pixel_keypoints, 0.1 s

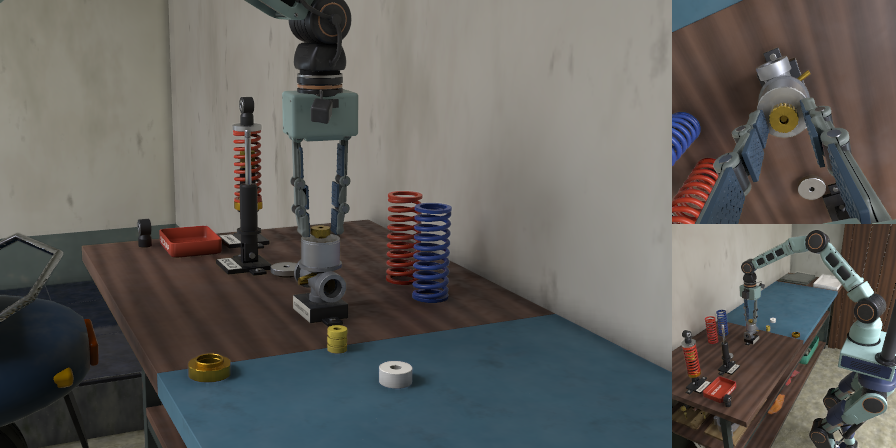R -22 -7 1294, 0 97 25, -95 7 -29, 37. Base. Camera 441, 1 -97 -24

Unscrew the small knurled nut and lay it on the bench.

R484368500503492490465490510
